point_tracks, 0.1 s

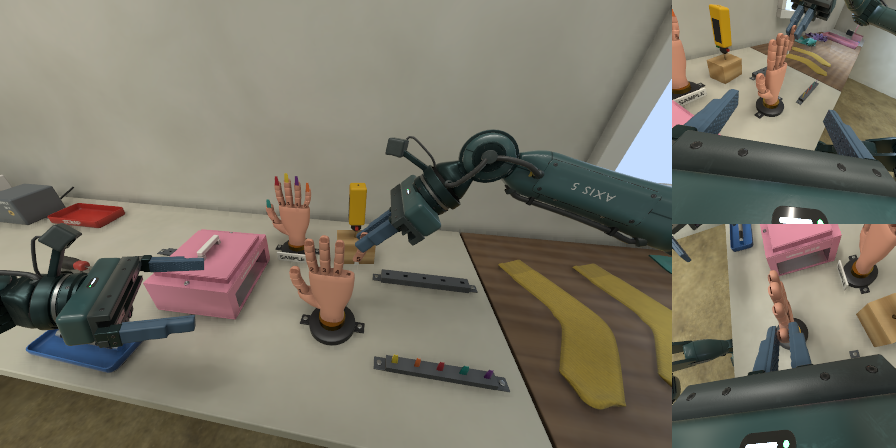R 48 27 421, -69 54 48, 17 -52 84, 14. L -212 97 367, 92 2 38, 32 50 -80, 110. Base. Camera 476, 0 -85 -53
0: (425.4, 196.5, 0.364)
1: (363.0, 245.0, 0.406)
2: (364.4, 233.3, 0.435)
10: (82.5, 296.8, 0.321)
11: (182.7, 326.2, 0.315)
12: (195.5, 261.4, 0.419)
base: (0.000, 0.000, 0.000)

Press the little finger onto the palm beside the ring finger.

0: (416.6, 207.2, 0.367)
1: (355.8, 251.4, 0.415)
2: (357.0, 244.2, 0.433)
10: (82.4, 296.7, 0.320)
11: (182.6, 326.2, 0.315)
12: (195.4, 261.3, 0.419)
